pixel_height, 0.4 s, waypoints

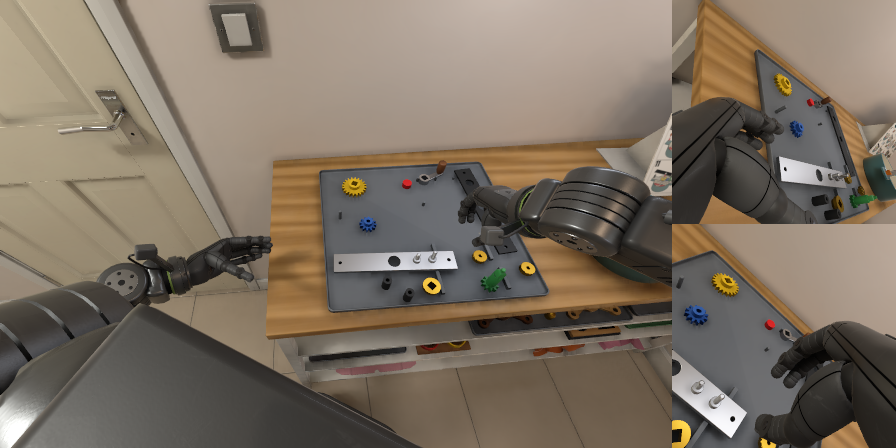R 227 402 282, -1 100 3, -10 -3 99, 33, tips 13 17 104, 20 62 106, 5 62 106, -8 33 56, -18 33 50. L -138 462 261, 99 3 -12, -10 -36 -93, 81, tips 13 10 103, 18 -89 104, 3 -90 105, -11 -90 102, -24 -88 86. Base. Camera 588, 0 81 59, 100 0 0

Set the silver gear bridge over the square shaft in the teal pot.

R472228186500500500501t500500500i500500500m500500500r500500500l500500500 L257257126500500500500 B496520492
